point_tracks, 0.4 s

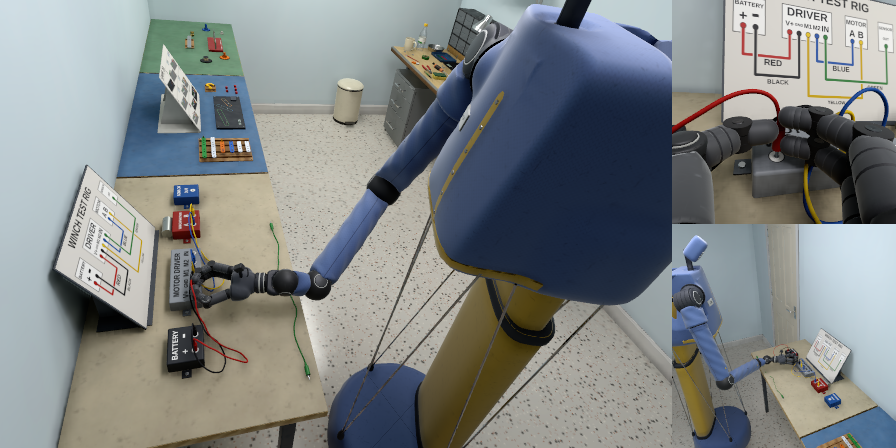R -409 172 1182, -100 1 -5, -4 -69 72, 0, tips 0 -17 160, 15 4 161, -15 7 162. Base. Camera 1017, 13 -76 -64
0: (234.6, 282.3, 1.188)
1: (191.6, 285.7, 1.174)
2: (193.0, 280.1, 1.189)
3: (0.000, -0.017, 0.160)
4: (0.015, 0.004, 0.161)
5: (-0.015, 0.007, 0.162)
base: (0.000, 0.000, 0.000)

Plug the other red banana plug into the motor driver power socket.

0: (234.7, 284.1, 1.193)
1: (191.8, 287.6, 1.179)
2: (193.3, 282.0, 1.194)
3: (0.000, 0.002, 0.148)
4: (0.015, -0.010, 0.151)
5: (-0.015, -0.010, 0.151)
